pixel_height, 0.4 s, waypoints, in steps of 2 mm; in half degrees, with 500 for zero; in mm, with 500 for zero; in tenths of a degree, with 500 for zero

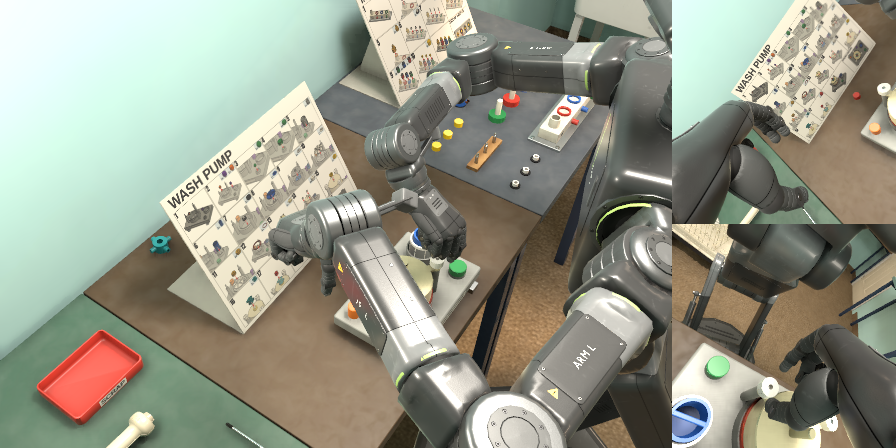R 190 952 846, 0 100 0, 79 0 -61, 21, tips 15 22 125, 15 72 126, 6 43 74, -10 40 66, -22 39 59. L -28 784 660, -1 100 0, 50 0 -86, 62, tips 15 -8 124, 24 -85 125, 7 -85 125, -10 -41 66, -22 -39 60. Base. Camera 1927, 0 72 69, 100 -1 0

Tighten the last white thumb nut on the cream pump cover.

R438250487500500500501t500500500i500501500m500500500r500500500l500500500 L312268571500500500501t500500500i500500500m500500500r500500500l500500500 B500500500
